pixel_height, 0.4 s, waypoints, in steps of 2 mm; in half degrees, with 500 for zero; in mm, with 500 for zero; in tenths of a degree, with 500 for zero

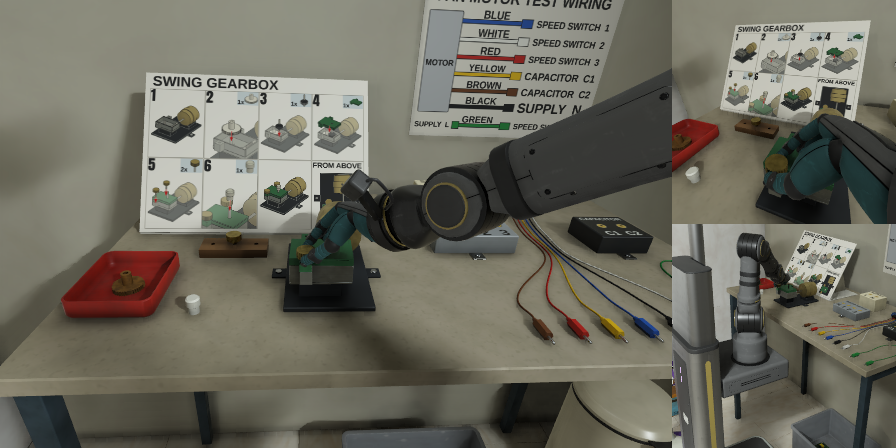R -25 240 426, -71 71 1, -4 -5 100, 10, tips 13 24 104, 13 56 105, 5 38 52. Base. Camera 1179, 2 42 91, 100 -4 0

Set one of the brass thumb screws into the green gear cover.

R308251469500500498509t500492500i500507500m500499502 B500500500
